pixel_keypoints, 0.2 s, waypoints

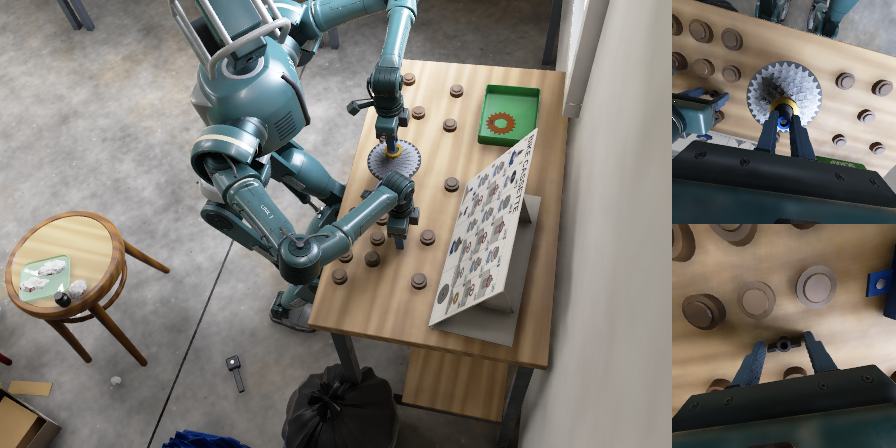R 167 27 1685, 13 53 84, 21 -84 50, 54. L 141 -205 1660, 13 54 83, 24 -83 50, 17. Base. Camera 1462, -13 -53 -84

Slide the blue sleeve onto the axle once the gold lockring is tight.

R562476500562533500567496500 L552329503556372501553385504
